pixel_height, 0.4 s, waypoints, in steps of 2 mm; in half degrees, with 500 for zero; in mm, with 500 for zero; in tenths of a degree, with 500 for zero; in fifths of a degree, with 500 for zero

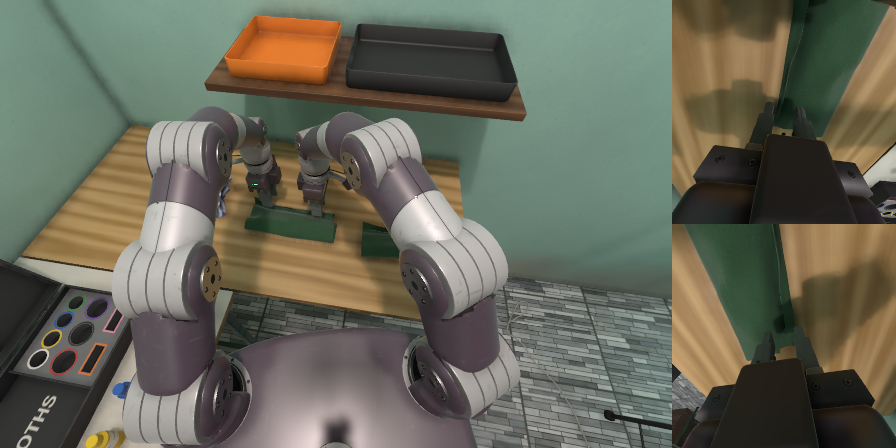R -48 649 493, 0 100 1, 16 -1 99, 30. L -188 650 525, 1 100 -1, -17 -1 -99, 30. Base. Head -6 56. Camera 1461, 0 83 56, 100 0 0

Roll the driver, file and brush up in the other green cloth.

R317206409499500500500 L267197409499500500500 B500500500 E501500
